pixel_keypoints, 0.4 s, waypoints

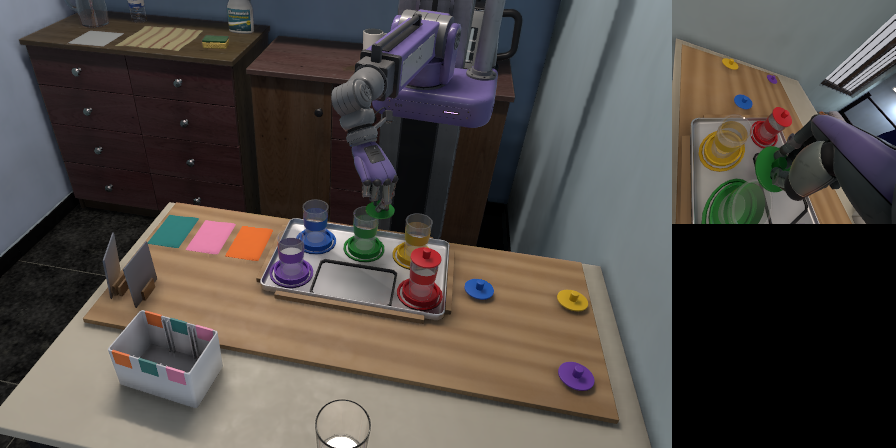R 95 -45 1150, -2 80 59, 48 53 -70, 8, tips 16 36 122, 24 60 122, 6 57 123, -8 28 64, -17 31 56. Base. Camera 1662, 2 -80 -60

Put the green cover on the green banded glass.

R534394530528461527533467532t500509497i499497499m500495497r500500499l501500501 B500500500
